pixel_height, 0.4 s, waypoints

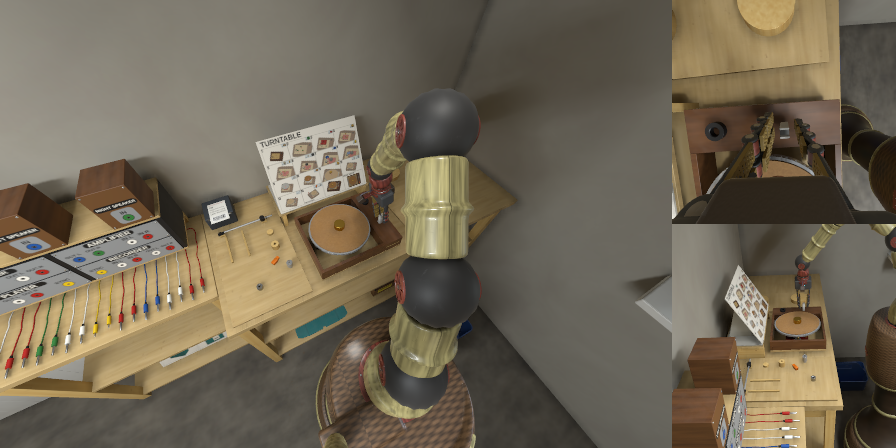R 190 782 621, 18 98 8, 42 -1 -91, 33. Base. Camera 900, 0 80 59, 100 0 0

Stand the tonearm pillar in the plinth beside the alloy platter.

R381212134500500500505
